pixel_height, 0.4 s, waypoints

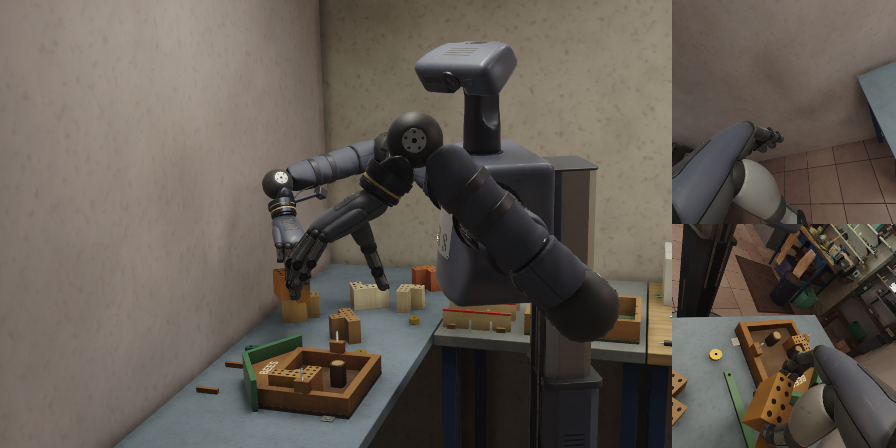R -111 604 1957, -2 100 0, 31 1 -95, 57, tips 15 10 124, 23 82 125, 6 82 125, -10 41 57, -22 41 52. L -10 370 1145, 0 100 0, 100 0 6, 96, tips 15 12 123, 21 -106 124, 4 -106 125, -13 -107 122, -28 -104 102. Base. Camera 797, -1 24 97, 100 4 0

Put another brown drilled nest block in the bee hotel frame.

R317284193499447500485t502526496i499487498m499487498r500500500l500500500 L338284427 B500500500
